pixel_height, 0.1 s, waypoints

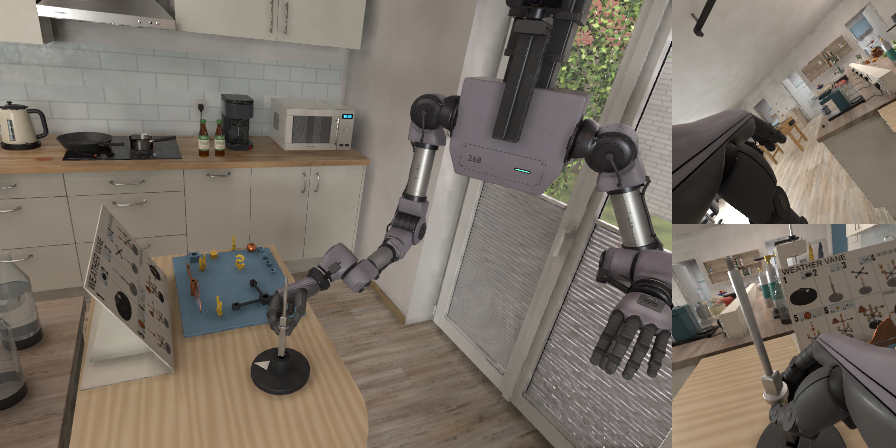R -54 636 762, -8 66 -75, -100 -5 6, 8, tips 15 35 124, 22 59 125, 5 58 125, -12 43 55, -28 40 50. L 485 434 506, -37 84 -39, 59 54 60, 96, tips 15 12 123, 26 -105 124, 5 -106 125, -16 -106 122, -40 -102 103. Base. Camera 765, 5 42 91, 99 -11 0

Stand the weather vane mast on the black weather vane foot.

R282329127499497501492t503526489i499487495m500485492r500500500l500500500 L604362331500499499500 B500500500
